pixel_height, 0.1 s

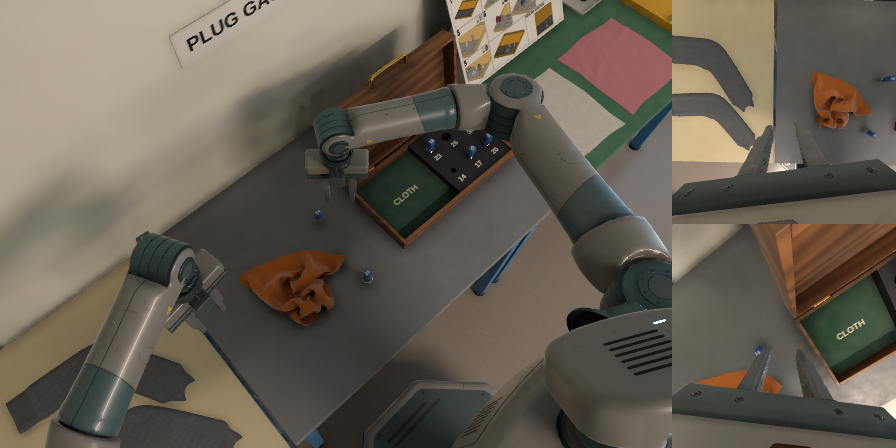R -23 1072 600, 1 100 2, 100 -1 -2, 45. L -261 935 276, 1 100 0, 63 0 78, 40. Base. Camera 1176, -3 90 44, 100 3 0

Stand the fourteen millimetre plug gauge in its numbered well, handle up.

R319203103497495501500 L209314241 B500500500
